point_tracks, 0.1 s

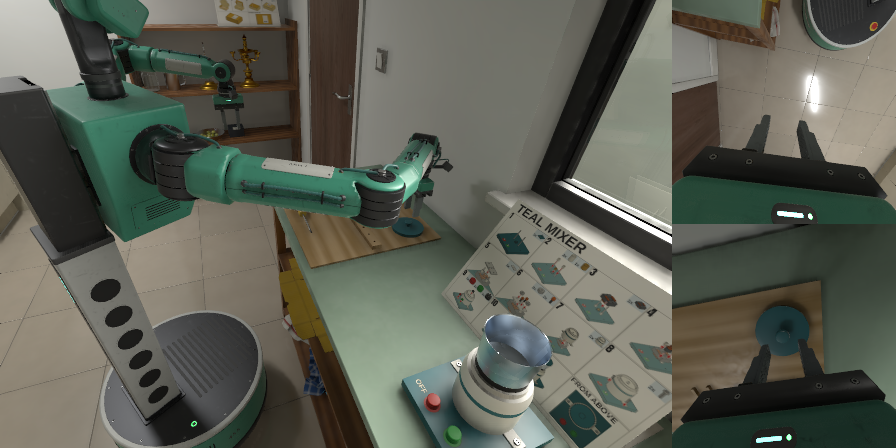R 242 -48 1068, -3 82 57, 35 54 -77, 41. L -425 -401 1367, -3 82 57, -94 17 -30, 40. Base. Camera 647, 3 -82 -57
0: (417.0, 173.9, 1.000)
1: (405.7, 203.3, 1.091)
2: (415.8, 212.9, 1.045)
10: (226.5, 94.3, 1.298)
11: (223.4, 125.5, 1.358)
12: (238.5, 124.2, 1.376)
base: (0.000, 0.000, 0.000)

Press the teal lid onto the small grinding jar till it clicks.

0: (416.0, 177.4, 1.009)
1: (405.0, 206.1, 1.100)
2: (414.9, 215.9, 1.054)
10: (226.4, 94.3, 1.298)
11: (223.2, 125.4, 1.357)
12: (238.4, 124.2, 1.375)
